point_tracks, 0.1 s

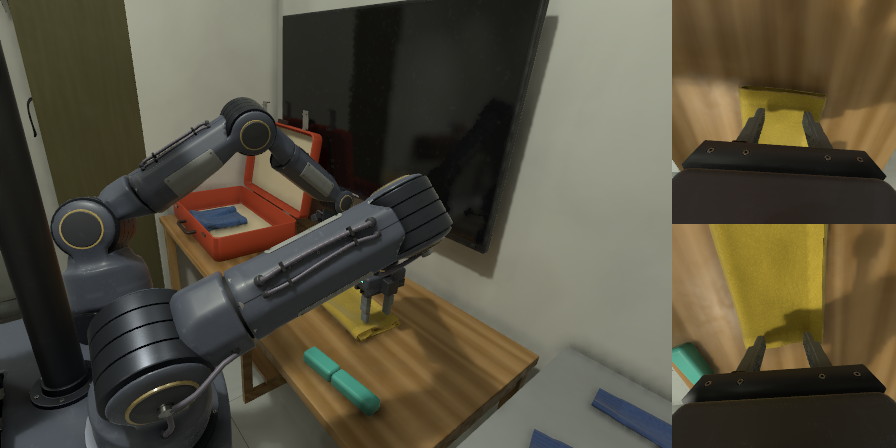R 95 213 883, -6 91 40, 85 -16 51, 54. L -10 143 1033, -5 93 37, 84 -16 51, 54. Base. Camera 581, 6 -92 -39
0: (380.4, 268.7, 0.835)
1: (362.2, 316.5, 0.864)
2: (386.7, 307.7, 0.902)
10: (333.5, 235.0, 0.988)
11: (342.5, 271.2, 1.052)
12: (319.9, 277.4, 1.014)
base: (0.000, 0.000, 0.000)

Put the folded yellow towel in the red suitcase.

0: (380.2, 270.5, 0.837)
1: (362.1, 318.1, 0.866)
2: (386.5, 309.2, 0.904)
10: (333.4, 236.6, 0.990)
11: (342.4, 272.6, 1.054)
12: (319.9, 278.7, 1.016)
